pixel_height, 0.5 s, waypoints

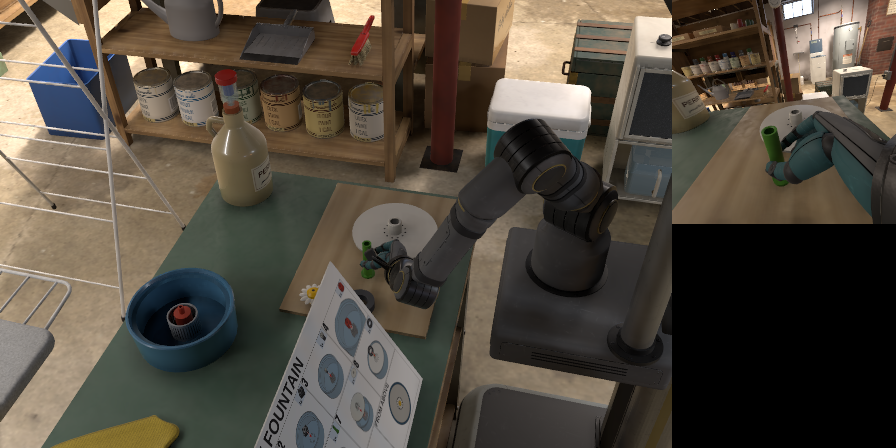R 3 1009 1012, -68 58 44, 54 1 84, 10, tips 13 23 104, 13 54 106, 5 36 63. Base. Camera 1063, -4 67 74, 100 6 0

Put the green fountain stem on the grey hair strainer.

R369257054500500500490t501510498i502487497m500500498
